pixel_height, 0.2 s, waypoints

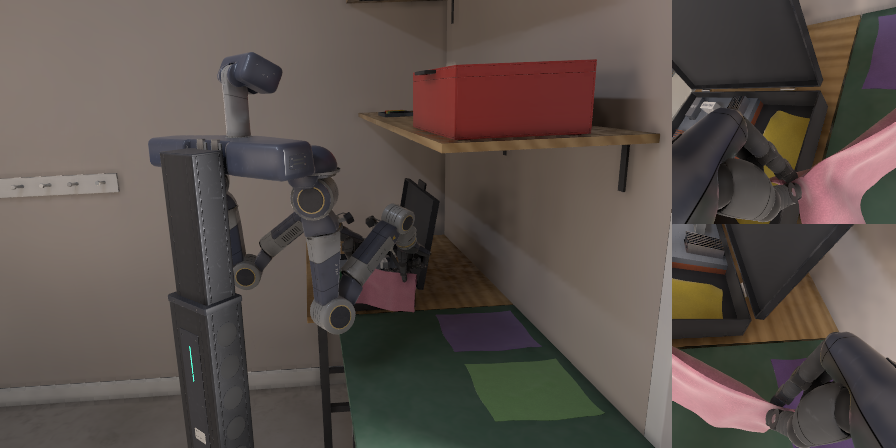R 188 535 1451, -9 99 7, 60 0 80, 0, tips 15 35 125, 17 49 125, 6 44 68, -10 42 60, -22 40 55. L 42 536 1568, 10 99 -11, -71 0 -70, 0, tips 15 -37 125, 17 -51 126, 6 -45 64, -10 -43 57, -22 -42 52. Base. Camera 721, -1 25 97, 100 4 0

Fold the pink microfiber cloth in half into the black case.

R404271187499489498500t500508498i501493498m500501500r500500499l501500499 L351262187501493501500t501490497i501509497m500500500r500501500l501500500 B500500500
